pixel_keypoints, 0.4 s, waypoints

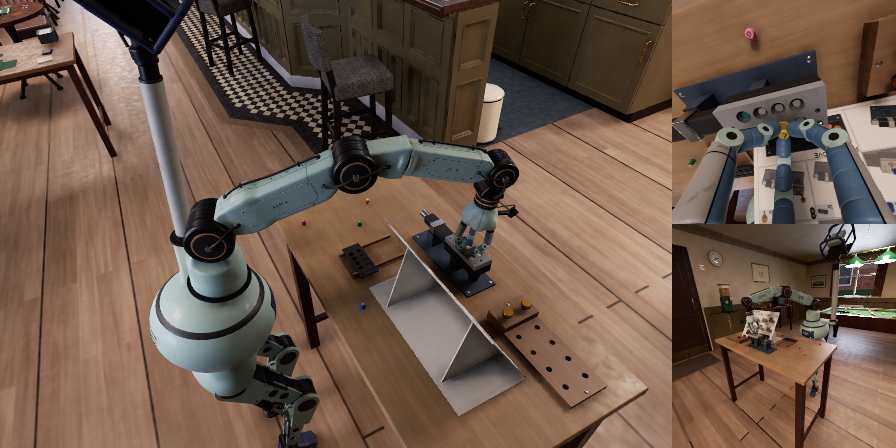R 361 61 1196, -8 76 65, -33 59 -73, 9, tips 0 -13 146, 11 6 146, -10 6 146. Base. Camera 1003, -8 -74 -67

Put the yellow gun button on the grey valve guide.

R645481501631529498631536504t500507496i491495494m511494494 B500500500
